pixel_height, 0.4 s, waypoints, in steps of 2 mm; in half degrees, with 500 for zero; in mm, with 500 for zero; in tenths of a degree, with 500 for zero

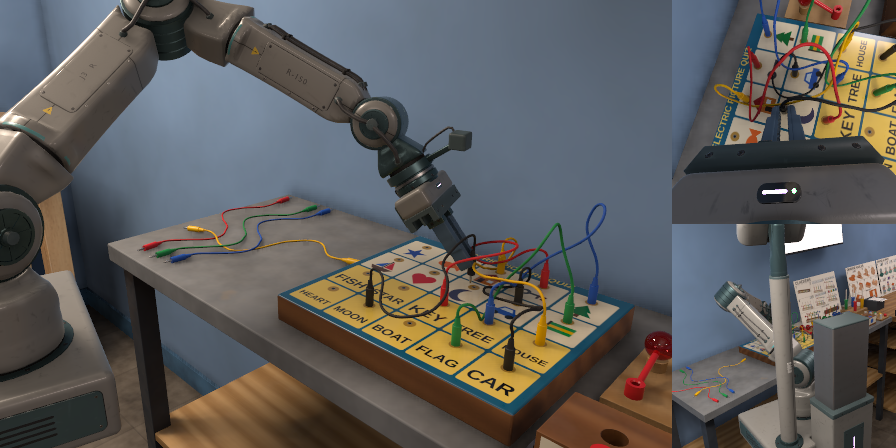R 181 320 742, 54 80 -26, -44 0 -90, 10. Base. Camera 1222, 0 34 94, 100 0 0

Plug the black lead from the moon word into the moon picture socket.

R468261449500500501496 B500500500
